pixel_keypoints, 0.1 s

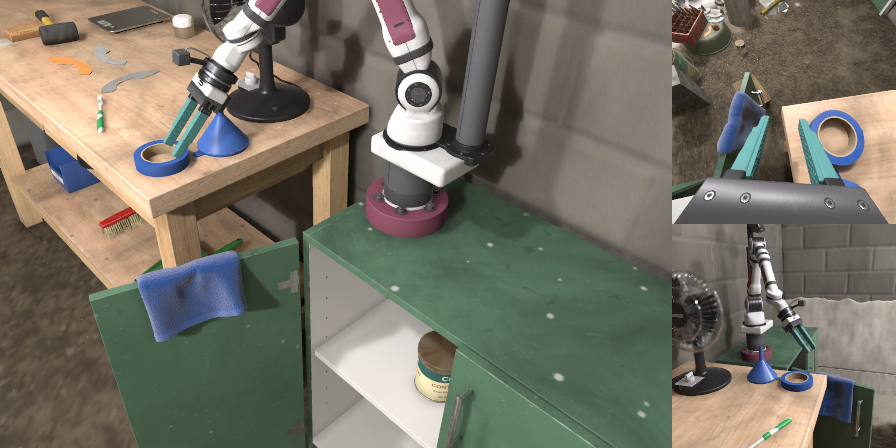R -305 -149 1125, -57 80 21, -48 -53 70, 43. Camera 1540, 1 -80 -60

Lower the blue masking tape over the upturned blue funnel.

R365290527335377528328355532
